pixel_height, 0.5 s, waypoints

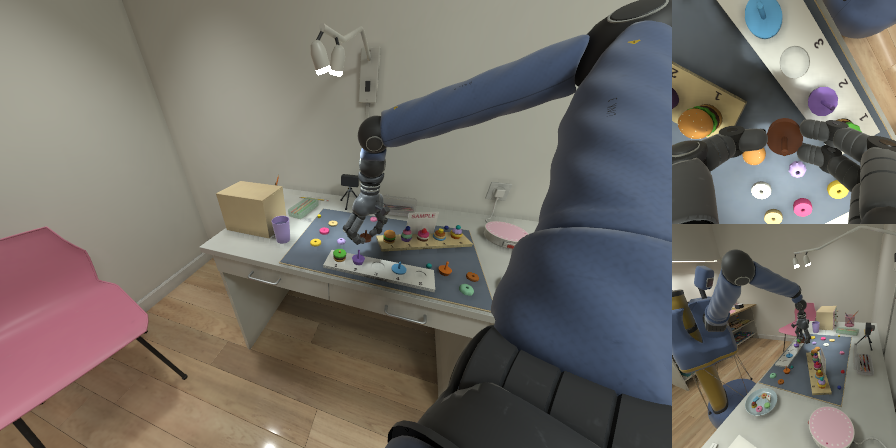R 104 455 653, -1 100 0, -86 0 -52, 33, tips 0 -30 158, 15 27 160, -15 26 160. Base. Head -37 31. Camera 534, 0 52 85, 100 0 0

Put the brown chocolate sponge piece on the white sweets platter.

R372241090500459499485t500502499i500498499m500499499 B500500500 E501501
